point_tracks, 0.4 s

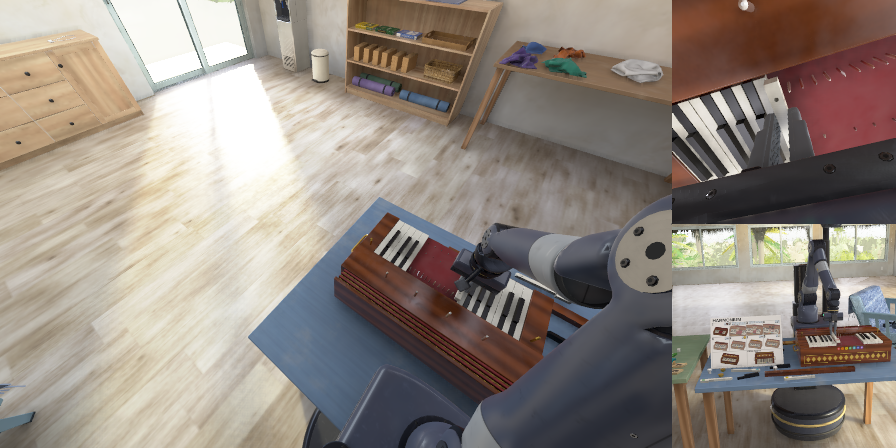R 346 166 655, 6 57 82, -79 -47 39, 12. Base. Camera 775, 0 -63 -78
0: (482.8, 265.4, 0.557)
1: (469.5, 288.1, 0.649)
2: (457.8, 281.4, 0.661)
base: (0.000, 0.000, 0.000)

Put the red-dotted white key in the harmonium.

0: (480.5, 267.5, 0.565)
1: (465.5, 288.3, 0.659)
2: (458.2, 284.1, 0.667)
